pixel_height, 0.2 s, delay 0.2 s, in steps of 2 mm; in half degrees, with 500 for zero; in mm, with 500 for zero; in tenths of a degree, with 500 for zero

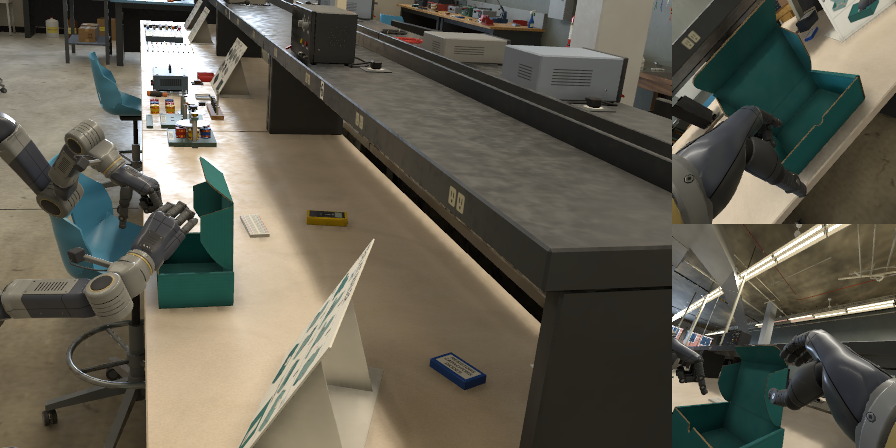R -294 533 1426, 16 25 95, 38 -91 18, 52, tips 15 13 124, 21 80 125, 4 80 125, -12 81 121, -27 82 109. L -402 617 1674, 17 98 -2, -98 17 11, 69, tips 15 12 123, 16 -102 125, 6 -43 76, -10 -39 71, -22 -38 62. Base. Camera 1623, 2 33 94, 100 -7 0

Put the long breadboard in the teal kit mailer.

R170226545500500500501t500500500i500500500m500500500r500500500l500500500 L149210507500491507501t500500500i500496498m500500498r501500497l501500498 B500500500
